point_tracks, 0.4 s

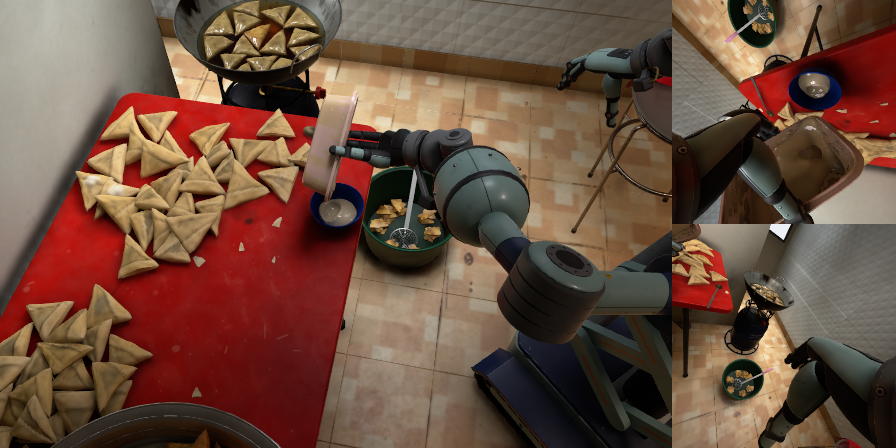R 465 -226 1116, 1 55 83, -56 -69 46, 96, tips 15 -12 123, 21 106 124, 4 106 125, -13 107 122. L 3 -131 1052, -99 -13 5, -7 12 -99, 96, tips 18 19 121, 21 -110 122, 3 -104 125, -13 -105 122. Camera 988, 0 -55 -83
0: (610.2, 49.9, 1.016)
1: (610.2, 120.3, 1.090)
2: (563.1, 82.8, 1.143)
3: (0.015, -0.012, 0.123)
4: (0.021, 0.106, 0.124)
5: (0.004, 0.106, 0.125)
6: (-0.013, 0.107, 0.122)
10: (405.2, 156.5, 1.046)
11: (334.4, 147.6, 0.995)
12: (338.8, 147.8, 1.110)
13: (0.018, 0.019, 0.121)
14: (0.021, -0.110, 0.122)
15: (0.003, -0.104, 0.125)
16: (-0.013, -0.105, 0.122)

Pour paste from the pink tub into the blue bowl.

0: (613.9, 48.8, 1.014)
1: (613.4, 119.5, 1.088)
2: (566.1, 81.9, 1.141)
10: (408.2, 157.0, 1.046)
11: (337.6, 147.9, 0.995)
12: (341.6, 148.0, 1.109)
13: (0.016, -0.021, 0.128)
14: (0.021, -0.083, 0.128)
15: (0.004, -0.085, 0.125)
16: (-0.013, -0.101, 0.123)
